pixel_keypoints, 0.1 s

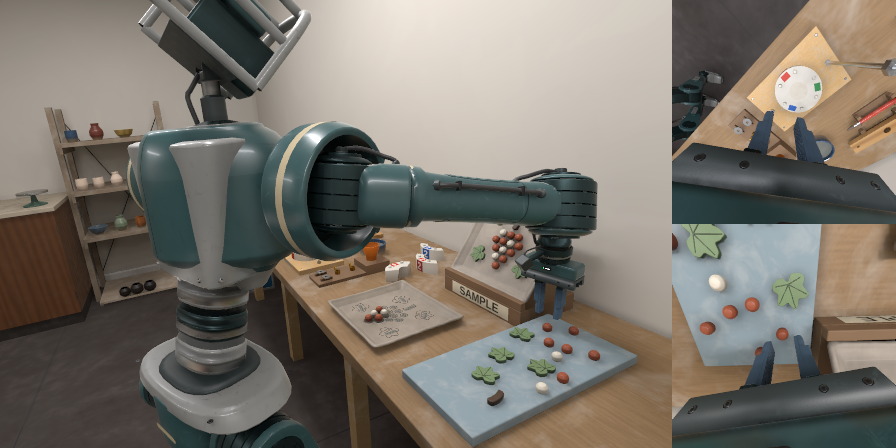R 470 190 876, 7 96 29, -59 -19 78, 29. L -135 -68 1404, 9 96 27, 52 -28 80, 30. Base. Camera 528, -8 -96 -27

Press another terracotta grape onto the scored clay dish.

R713557504721637504699626504 L457420500 B500500500
